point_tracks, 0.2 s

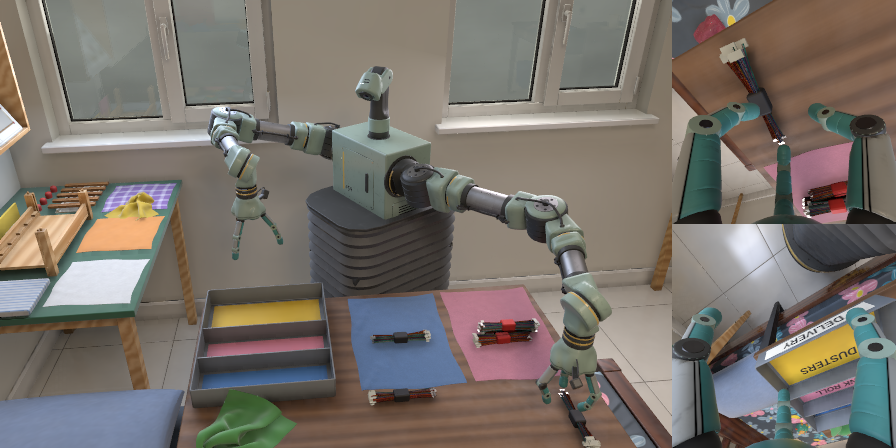R -244 52 1644, 2 88 47, 57 38 -73, 142, tips 0 -82 147, 71 41 147, -71 41 147. L 496 371 1234, 1 88 47, -98 11 -18, 63, tips 0 39 146, 34 -20 146, -34 -20 147. Base. Camera 973, -2 -88 -47
0: (246.9, 203.6, 1.588)
1: (238.3, 230.0, 1.704)
2: (263.9, 252.5, 1.585)
3: (0.000, -0.082, 0.147)
4: (0.071, 0.041, 0.147)
5: (-0.071, 0.041, 0.147)
10: (573.6, 351.2, 1.177)
11: (545.9, 397.1, 1.227)
12: (580.4, 390.7, 1.242)
13: (0.000, 0.039, 0.146)
14: (0.034, -0.020, 0.146)
15: (-0.034, -0.020, 0.147)
base: (0.000, 0.000, 0.000)

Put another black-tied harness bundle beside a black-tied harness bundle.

0: (246.9, 203.6, 1.588)
1: (238.3, 230.1, 1.704)
2: (263.9, 252.5, 1.585)
10: (594.3, 362.0, 1.162)
11: (564.5, 406.4, 1.216)
12: (602.0, 403.8, 1.220)
13: (0.000, 0.040, 0.147)
14: (0.035, -0.020, 0.146)
15: (-0.035, -0.020, 0.146)
